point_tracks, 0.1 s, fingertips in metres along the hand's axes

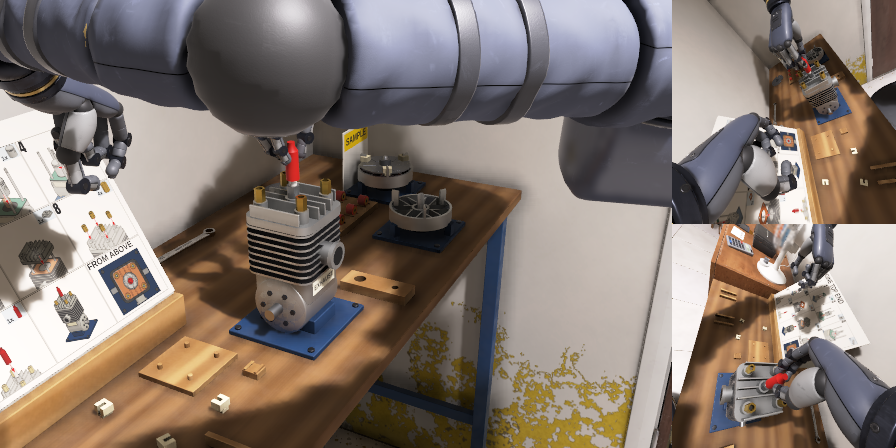R -59 -96 963, 3 92 40, -85 23 -47, 10, tips 15 33 124, 24 59 126, 6 56 125, -10 42 56, -22 41 51. L -245 -39 773, 1 91 42, -23 41 -88, 12, tips 17 -28 106, 17 -67 108, 7 -43 74, -10 -40 66, -22 -39 59. Base. Camera 1380, -1 -91 -42
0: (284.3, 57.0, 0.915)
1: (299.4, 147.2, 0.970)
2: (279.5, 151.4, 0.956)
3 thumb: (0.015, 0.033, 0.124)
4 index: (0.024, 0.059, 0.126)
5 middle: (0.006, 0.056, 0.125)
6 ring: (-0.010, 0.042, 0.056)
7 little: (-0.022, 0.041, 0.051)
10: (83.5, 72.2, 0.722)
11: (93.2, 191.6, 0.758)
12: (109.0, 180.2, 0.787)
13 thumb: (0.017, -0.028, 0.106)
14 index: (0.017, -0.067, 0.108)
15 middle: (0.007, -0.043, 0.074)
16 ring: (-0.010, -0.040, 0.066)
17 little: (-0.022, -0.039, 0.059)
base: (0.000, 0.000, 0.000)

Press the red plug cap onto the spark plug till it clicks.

0: (284.4, 56.8, 0.915)
1: (296.3, 147.8, 0.967)
2: (282.8, 150.6, 0.958)
3 thumb: (0.019, 0.059, 0.114)
4 index: (0.021, 0.043, 0.120)
5 middle: (0.005, 0.046, 0.120)
6 ring: (-0.011, 0.042, 0.057)
7 little: (-0.021, 0.041, 0.051)
10: (83.4, 72.2, 0.722)
11: (93.0, 191.7, 0.758)
12: (109.0, 180.2, 0.787)
14 index: (0.017, -0.067, 0.107)
17 little: (-0.021, -0.039, 0.059)
